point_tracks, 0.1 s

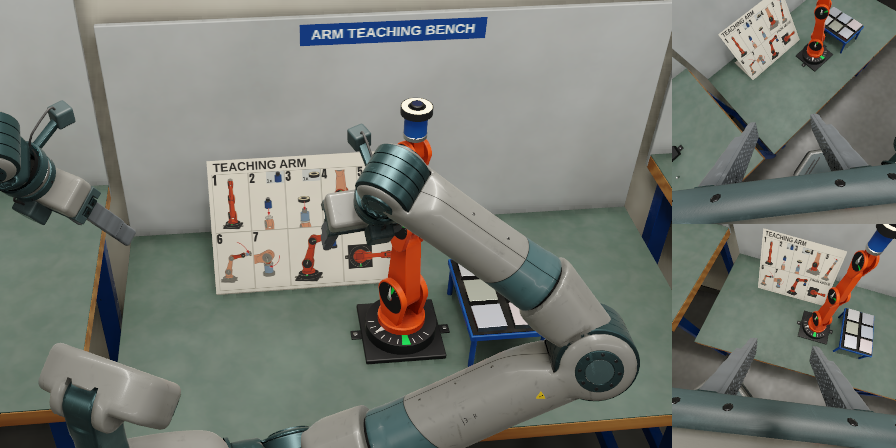R 29 17 1307, -15 27 95, 97 -15 19, 77. L -330 1 1259, 27 35 90, 86 33 -39, 76. Base. Camera 2114, 1 -77 -64
0: (370.1, 211.9, 1.193)
1: (322.9, 240.0, 1.298)
2: (386.8, 229.6, 1.316)
10: (53.4, 191.3, 1.152)
11: (127.2, 235.0, 1.240)
12: (75.2, 212.6, 1.278)
base: (0.000, 0.000, 0.000)

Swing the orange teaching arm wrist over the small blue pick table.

0: (369.2, 212.3, 1.191)
1: (322.0, 240.3, 1.296)
2: (386.0, 229.8, 1.314)
10: (51.8, 192.1, 1.149)
11: (125.9, 235.7, 1.238)
12: (73.8, 213.1, 1.276)
